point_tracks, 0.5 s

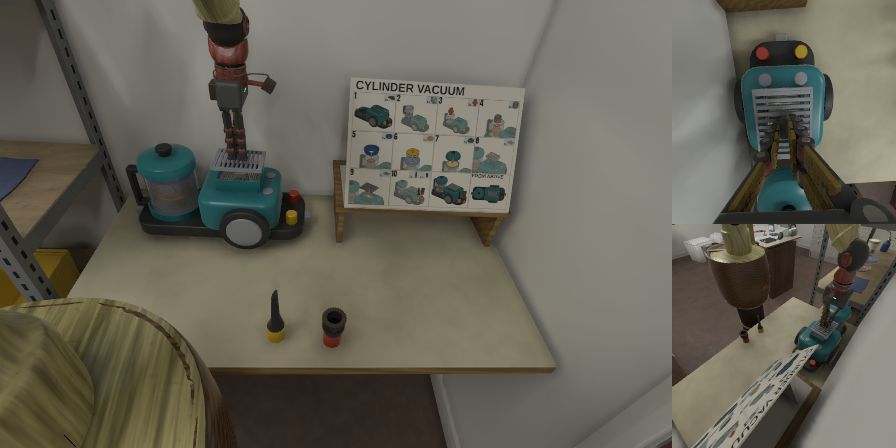R -235 -177 906, -9 76 65, 2 65 -76, 11. Camera 703, 8 -75 -65
0: (232.8, 101.3, 0.828)
1: (238.4, 146.3, 0.918)
2: (236.1, 152.8, 0.894)

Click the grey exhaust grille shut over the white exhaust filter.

0: (232.9, 105.5, 0.832)
1: (238.2, 150.8, 0.918)
2: (236.7, 155.1, 0.903)
